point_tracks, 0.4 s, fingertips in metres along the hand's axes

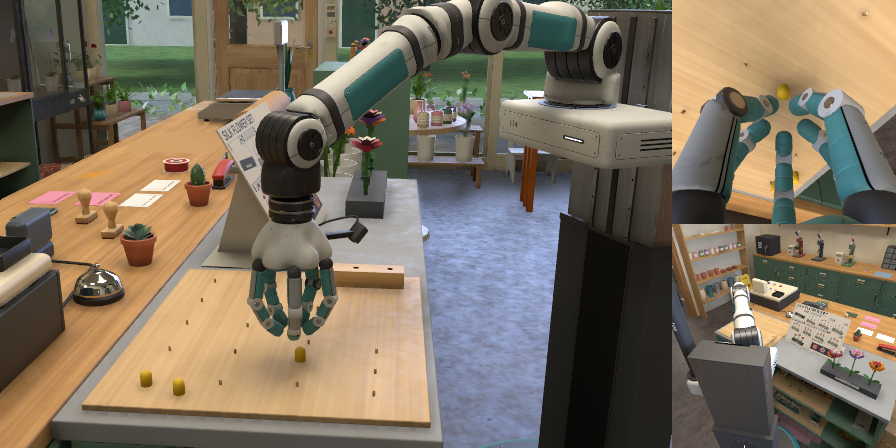R -59 135 1003, -1 96 28, -49 24 -84, 28, tips 0 -22 147, 20 -6 146, 13 18 147, -13 17 146, -21 -7 146. Base. Camera 484, 1 -96 -29
0: (290.8, 238.2, 0.970)
1: (300.9, 315.9, 1.023)
2: (282.2, 328.3, 0.983)
3 thumb: (0.000, -0.022, 0.147)
4 index: (0.020, -0.006, 0.146)
5 middle: (0.013, 0.018, 0.147)
6 ring: (-0.013, 0.017, 0.146)
7 little: (-0.021, -0.007, 0.146)
base: (0.000, 0.000, 0.000)

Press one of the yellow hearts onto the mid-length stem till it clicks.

0: (292.9, 240.1, 0.973)
1: (302.9, 317.5, 1.026)
2: (284.3, 329.9, 0.987)
4 index: (0.021, -0.006, 0.147)
6 ring: (-0.013, 0.017, 0.147)
7 little: (-0.021, -0.007, 0.147)
